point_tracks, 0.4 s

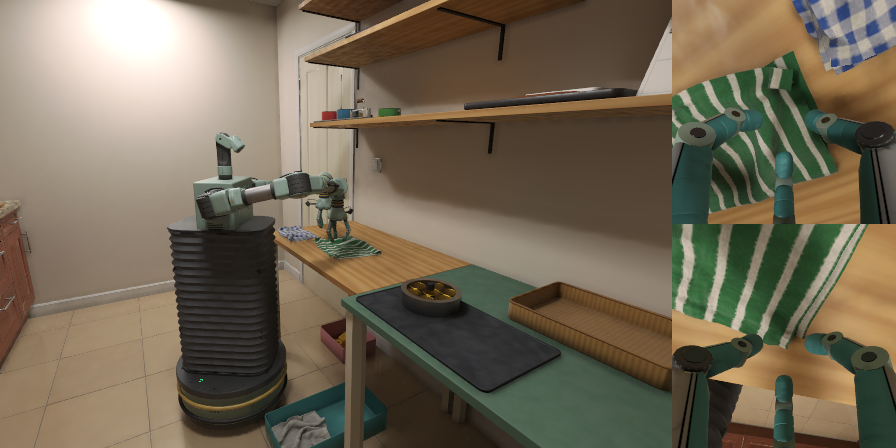R 6 66 1631, 0 97 24, 26 23 -94, 44, tips 0 -30 147, 26 15 147, -26 15 146. L -63 4 1885, -1 97 23, -47 -21 86, 44, tips 0 30 147, 26 -15 146, -26 -15 146. Base. Camera 546, 1 -97 -24
0: (336.4, 212.0, 1.603)
1: (334.6, 235.2, 1.661)
2: (338.2, 238.9, 1.601)
3: (0.000, -0.030, 0.147)
4: (0.026, 0.015, 0.147)
5: (-0.026, 0.015, 0.146)
10: (323.3, 201.9, 1.857)
11: (320.8, 222.5, 1.913)
12: (326.0, 225.0, 1.858)
13: (0.000, 0.030, 0.147)
14: (0.026, -0.015, 0.146)
15: (-0.026, -0.015, 0.146)
base: (0.000, 0.000, 0.000)

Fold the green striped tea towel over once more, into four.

0: (335.1, 209.7, 1.611)
1: (335.1, 232.9, 1.670)
2: (334.8, 236.5, 1.608)
10: (331.3, 200.3, 1.855)
11: (329.6, 220.9, 1.913)
12: (333.2, 223.5, 1.854)
